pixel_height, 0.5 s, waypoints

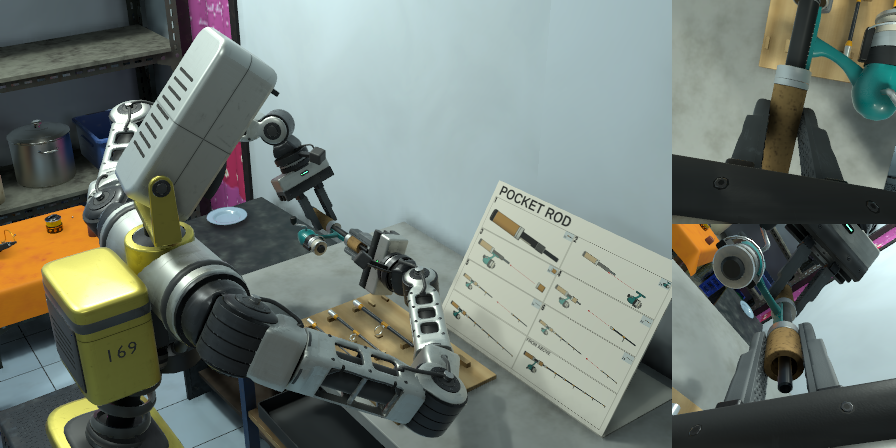R 9 767 1449, -54 -1 84, 29 -94 18, 26. L -49 762 1538, 41 89 -19, -81 26 -52, 25. Base. Camera 936, -1 45 89, 100 3 0

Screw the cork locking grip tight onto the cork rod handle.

R350239170469500547474 L323219175499500500476
